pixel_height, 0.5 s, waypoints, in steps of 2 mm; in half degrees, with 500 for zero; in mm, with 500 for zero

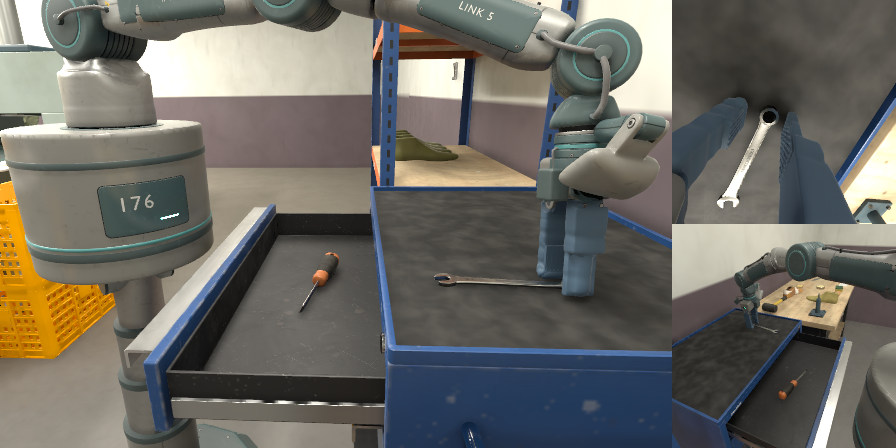R 279 218 436, 0 99 -17, -1 -17 -99, 42. Camera 1194, 0 31 95, 100 1 0

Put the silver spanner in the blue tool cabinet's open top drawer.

R569288483500500500459
